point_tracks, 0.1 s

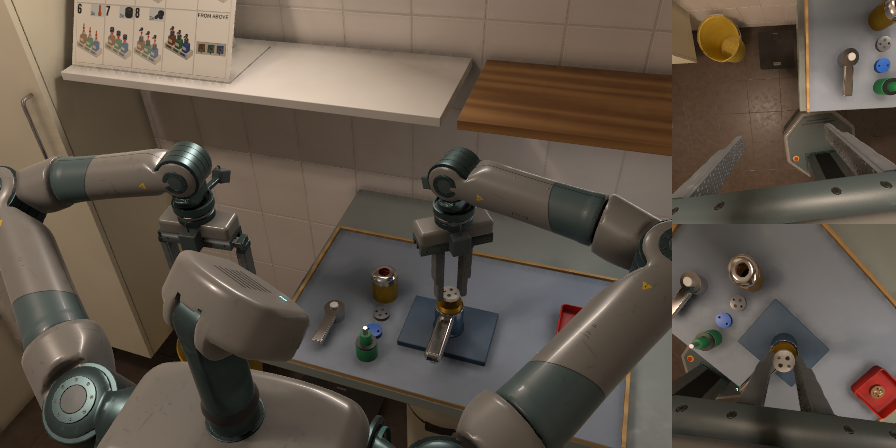R 212 122 1168, 8 78 62, 97 -19 12, 33. L -218 116 1155, 8 78 62, 95 12 -28, 128. Camera 965, -8 -78 -62
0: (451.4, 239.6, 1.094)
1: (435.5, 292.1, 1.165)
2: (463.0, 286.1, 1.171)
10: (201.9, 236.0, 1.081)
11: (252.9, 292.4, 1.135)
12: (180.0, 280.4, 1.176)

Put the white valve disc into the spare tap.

0: (451.3, 245.7, 1.102)
1: (444.0, 295.5, 1.176)
2: (454.2, 293.3, 1.178)
